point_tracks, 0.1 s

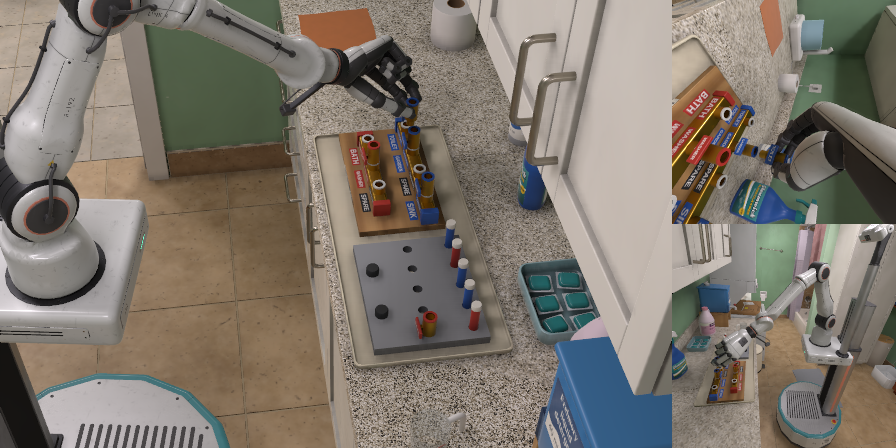R 140 -235 1896, 78 52 35, 14 -69 71, 17, tips 22 47 176, 34 85 178, 9 86 178, -15 61 79, -31 60 72. Camera 1352, 0 -71 -71
0: (359.4, 68.0, 1.854)
1: (405.8, 108.9, 1.882)
2: (407.5, 97.4, 1.909)
3: (0.022, 0.047, 0.176)
4: (0.034, 0.085, 0.178)
5: (0.009, 0.086, 0.178)
6: (-0.015, 0.061, 0.079)
7: (-0.031, 0.060, 0.072)

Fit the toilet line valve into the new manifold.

0: (358.1, 59.6, 1.898)
1: (404.0, 97.2, 1.932)
2: (405.1, 90.4, 1.948)
3: (0.024, 0.070, 0.169)
4: (0.032, 0.074, 0.175)
5: (0.008, 0.075, 0.173)
